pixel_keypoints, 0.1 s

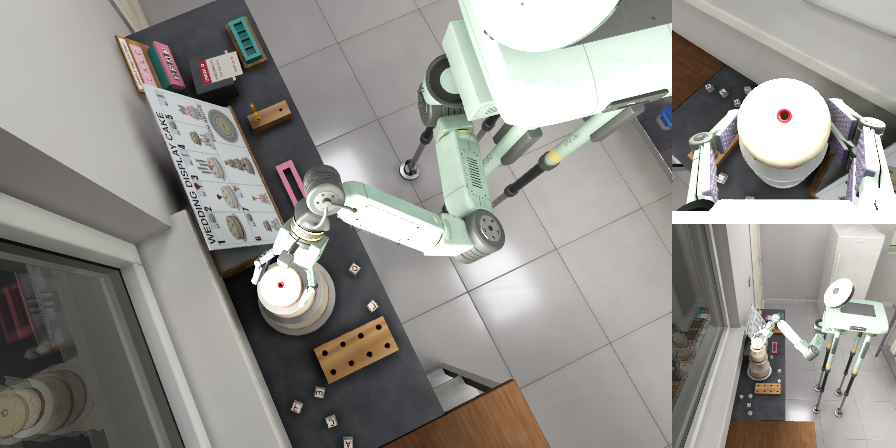R -110 128 948, -36 76 54, -87 -49 10, 91. Base. Camera 1287, 0 -21 -98

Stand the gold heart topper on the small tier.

R464526490470615490419569491 B500500500
